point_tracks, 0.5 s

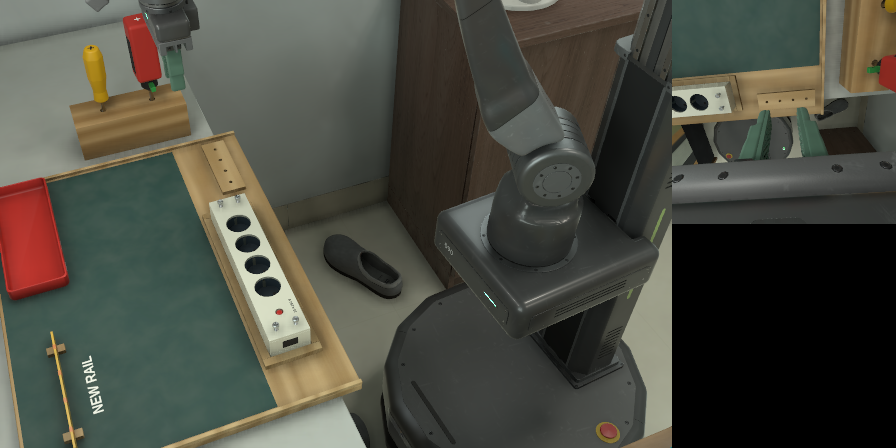R -242 -222 1199, -1 70 71, -38 -66 65, 26. Camera 910, 0 -71 -71
0: (161.6, 2.7, 1.113)
1: (177.4, 83.1, 1.184)
2: (169.7, 66.4, 1.213)

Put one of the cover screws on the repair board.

0: (201.6, 101.4, 1.116)
1: (214.5, 174.5, 1.188)
2: (207.0, 158.3, 1.214)
